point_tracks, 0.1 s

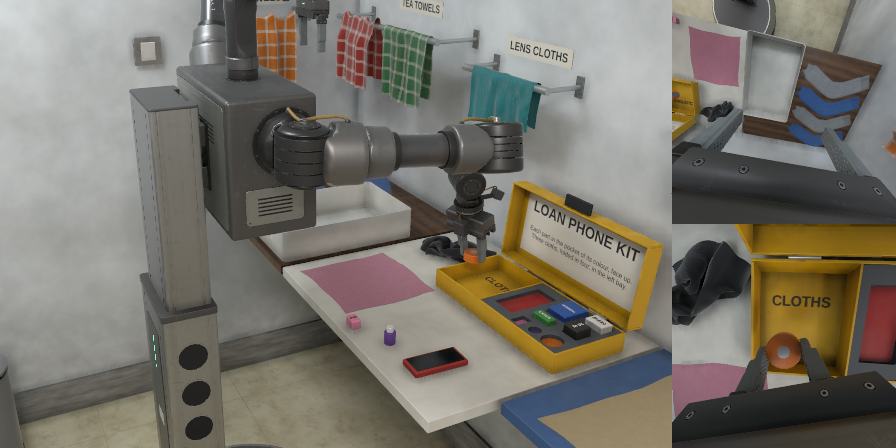R 333 71 1775, 17 83 54, 67 31 -68, 44. L -64 -487 1978, -1 92 39, -43 -36 83, 110. Base. Camera 1648, 1 -92 -39
0: (468.6, 210.9, 1.711)
1: (461.8, 247.9, 1.797)
2: (482.5, 256.6, 1.754)
10: (310.9, -3.1, 1.931)
11: (301.8, 39.5, 2.032)
12: (321.0, 46.9, 1.924)
base: (0.000, 0.000, 0.000)

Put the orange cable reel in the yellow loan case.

0: (476.5, 217.4, 1.675)
1: (471.2, 255.5, 1.758)
2: (489.7, 263.8, 1.718)
10: (311.0, -3.1, 1.930)
11: (301.9, 39.4, 2.031)
12: (321.1, 46.8, 1.923)
